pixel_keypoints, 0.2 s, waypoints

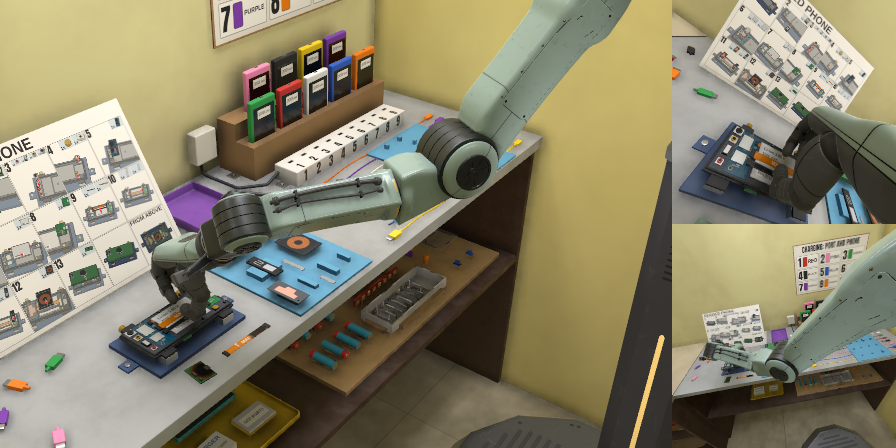R -250 133 1363, -8 81 59, -70 -47 55, 7, tips 23 37 131, 24 72 131, 8 53 89, -13 49 80. Camera 874, 1 -85 -52

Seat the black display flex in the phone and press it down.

R343534501349626502341616500t499504497i500498499m500500500r500500499
